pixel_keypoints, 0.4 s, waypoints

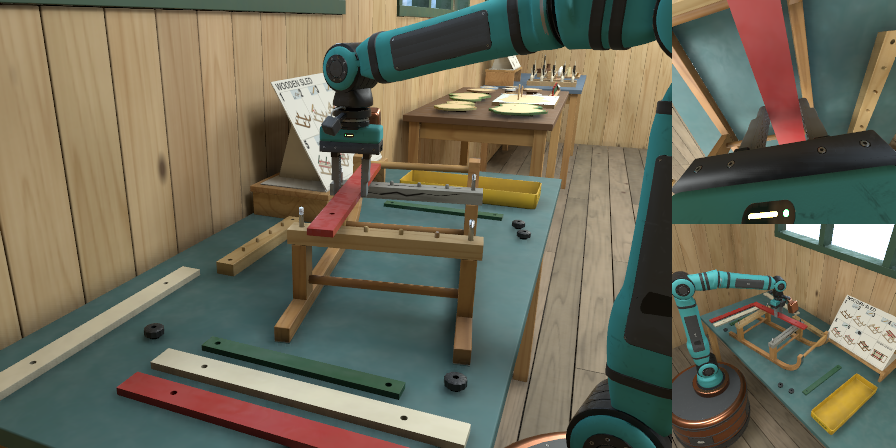R 28 -67 1104, -1 94 33, -97 -8 21, 41. Camera 482, 0 -95 -33

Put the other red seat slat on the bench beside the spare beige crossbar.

R511322489523420490497417489
